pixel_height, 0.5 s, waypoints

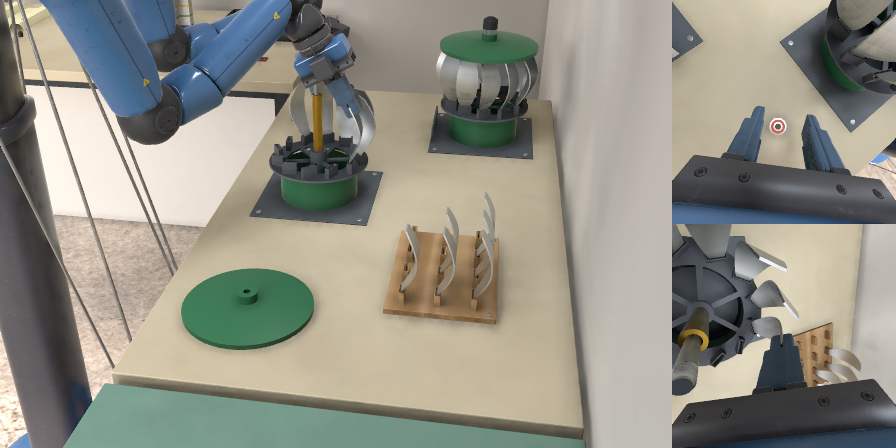R 20 553 1376, 47 88 -6, 87 -47 -10, 1. L -14 648 1632, 26 86 -43, -85 -1 -52, 46. Base. Camera 750, -1 50 87, 100 1 0

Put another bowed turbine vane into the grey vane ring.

R356104197500474500499 L333104102
